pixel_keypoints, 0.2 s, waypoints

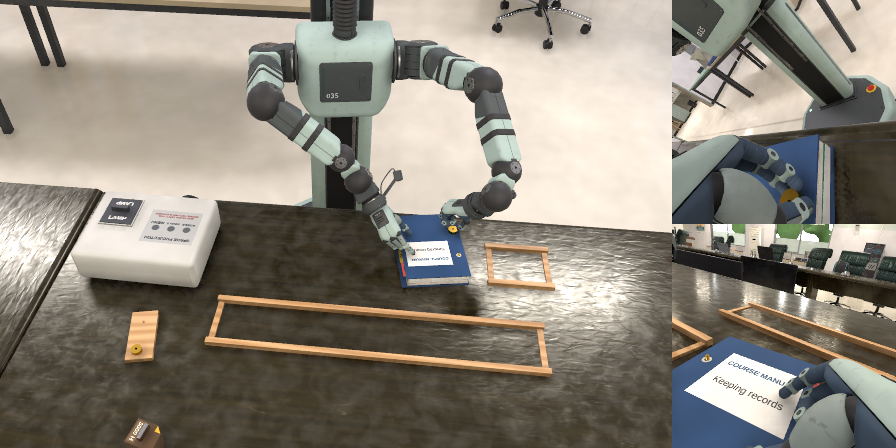R 184 45 1549, 64 52 56, 6 70 -71, 36, tips 16 6 105, 14 74 106, 5 37 62, -8 34 54. L 303 8 1582, 0 70 71, 73 49 -48, 9, tips 17 -28 103, 20 -46 103, 6 -53 106, -8 -36 47. Base. Camera 1170, 0 -71 -71

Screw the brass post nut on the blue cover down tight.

R543491504569514507572542504t496497500i498500500m500500500r500500499 L622453498621510496609500499t499501500i500499499m500498500r500500500 B500500500
